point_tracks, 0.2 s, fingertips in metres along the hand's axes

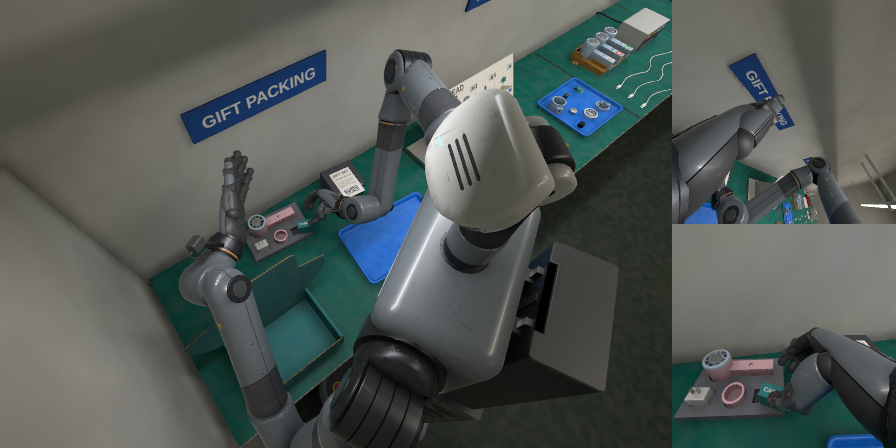R -80 -33 1106, -59 50 63, -20 -85 48, 42, tips 17 17 124, 26 76 124, 6 76 125, -13 40 67. L -127 -84 677, 80 -59 10, 53 63 -57, 28, tips 58 -103 74, 33 -143 96, 6 -153 101, -22 -144 97. Base. Camera 1838, 2 -50 -87
0: (331.9, 191.0, 1.030)
1: (311.0, 221.0, 1.091)
2: (307.6, 204.3, 1.121)
3 thumb: (0.017, 0.017, 0.124)
4 index: (0.026, 0.076, 0.124)
5 middle: (0.006, 0.076, 0.125)
6 ring: (-0.013, 0.040, 0.067)
10: (215.6, 215.5, 0.665)
11: (273.9, 185.8, 0.663)
12: (263.2, 171.7, 0.691)
13 thumb: (0.058, -0.103, 0.074)
14 index: (0.033, -0.143, 0.096)
15 middle: (0.006, -0.153, 0.101)
16 ring: (-0.022, -0.144, 0.097)
base: (0.000, 0.000, 0.000)

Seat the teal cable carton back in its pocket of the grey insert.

0: (332.2, 190.9, 1.029)
1: (311.2, 221.0, 1.090)
2: (307.8, 204.2, 1.120)
10: (215.9, 215.6, 0.665)
11: (274.3, 186.0, 0.663)
12: (263.6, 171.9, 0.690)
14 index: (0.034, -0.143, 0.096)
15 middle: (0.006, -0.152, 0.102)
